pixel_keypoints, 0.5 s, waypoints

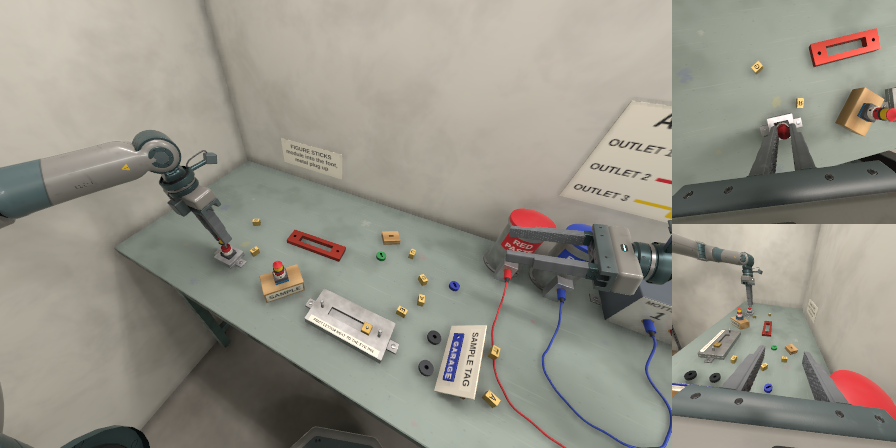R 374 41 532, -81 -12 57, 52 -60 61, 69. L -305 34 683, 18 68 71, 84 27 -47, 21. Base. Head 8 44. Camera 1435, 0 -72 -70

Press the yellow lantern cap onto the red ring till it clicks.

R755544500 L361472503389523510384519496 B500500500 E501500
